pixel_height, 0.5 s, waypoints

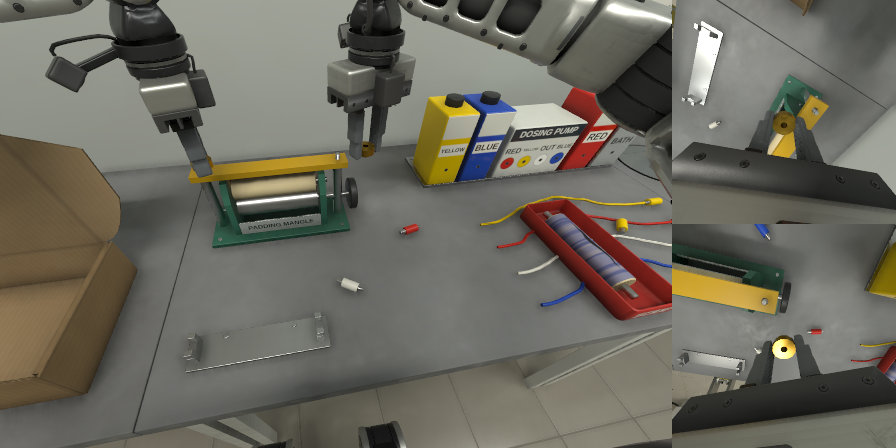R 47 218 382, 0 100 -1, 82 1 57, 29. L -199 218 339, 1 100 0, -43 0 90, 29. Base. Head -8 46. Camera 403, 0 72 69, 100 0 0

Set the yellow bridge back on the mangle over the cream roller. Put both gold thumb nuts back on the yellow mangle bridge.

R337142169501477500485 L193155170500472501485
